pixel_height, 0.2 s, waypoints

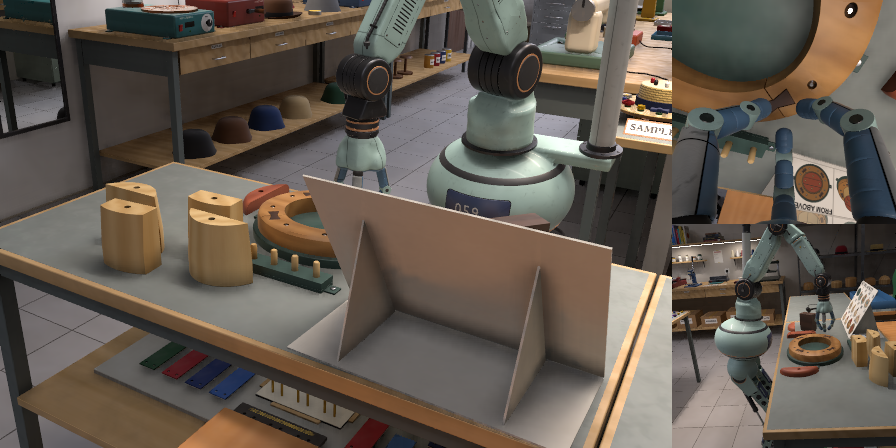R 54 495 1213, 0 100 -1, 77 -1 -63, 27, tips 0 -22 146, 18 11 146, -19 11 147. Base. Camera 591, 1 39 92, 100 -2 0

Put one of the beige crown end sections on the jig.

R358211097500500500503t500499501i502501500m498501500 B500500500
